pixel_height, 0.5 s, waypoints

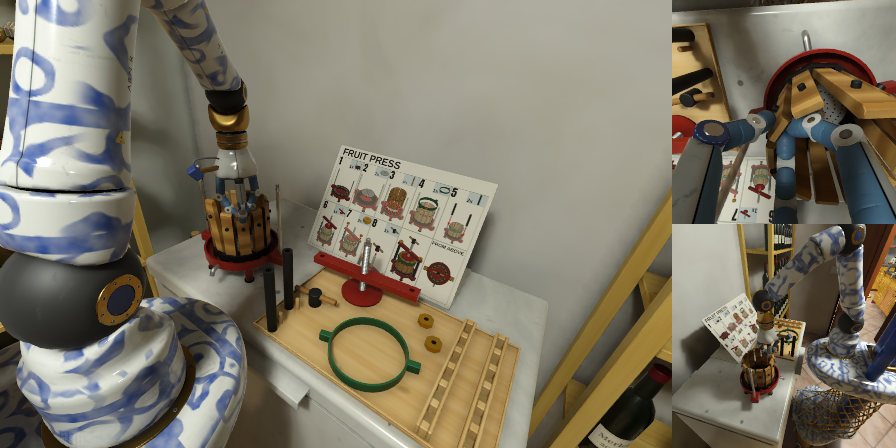R -192 340 614, 3 100 -7, -37 7 92, 9, tips 0 -17 147, 7 7 144, -8 7 144. Base. Camera 514, 3 50 87, 100 -5 0

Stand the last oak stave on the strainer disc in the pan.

R241213174500500500510t500495499i505503500m495503500
